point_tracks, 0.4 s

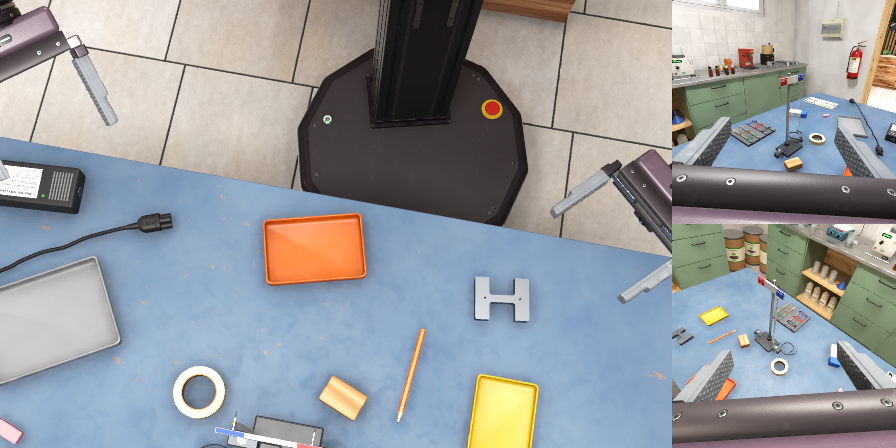R -285 -85 910, 41 87 28, -80 49 -35, 110. L 290 29 1006, -83 55 -8, -55 -78 29, 110. Camera 1328, 0 -27 -96
0: (-8.5, 29.7, 0.876)
1: (109.9, 110.6, 0.933)
2: (-6.4, 169.8, 0.887)
10: (679.6, 190.2, 1.016)
11: (558.0, 203.9, 1.025)
12: (631.6, 295.9, 0.987)

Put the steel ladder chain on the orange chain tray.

0: (6.1, 43.8, 0.881)
1: (111.7, 130.8, 0.933)
2: (14.1, 177.7, 0.897)
10: (679.9, 190.3, 1.015)
11: (558.2, 204.0, 1.024)
12: (631.8, 296.1, 0.987)
